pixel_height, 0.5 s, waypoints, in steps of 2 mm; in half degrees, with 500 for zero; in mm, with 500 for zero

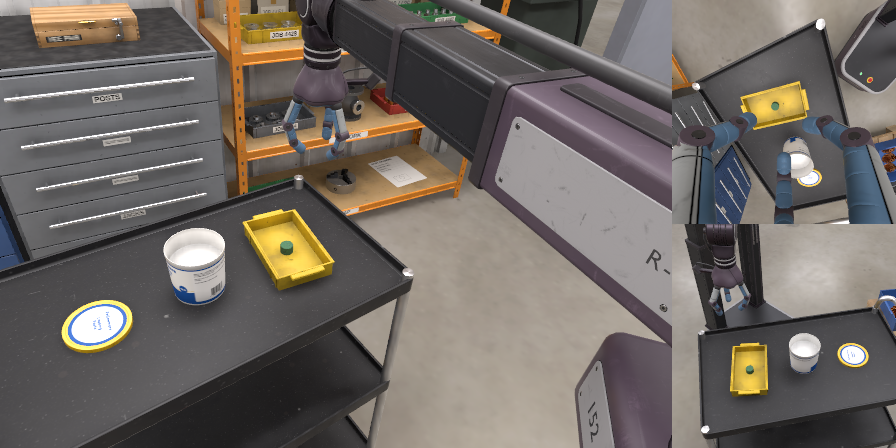R 0 424 789, 2 100 4, -29 4 -95, 56, tips 0 -43 147, 28 16 147, -28 16 147. Camera 1561, 4 61 79, 100 -7 0

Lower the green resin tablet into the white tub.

R291132568501500500466t500517497i489493496m511493496
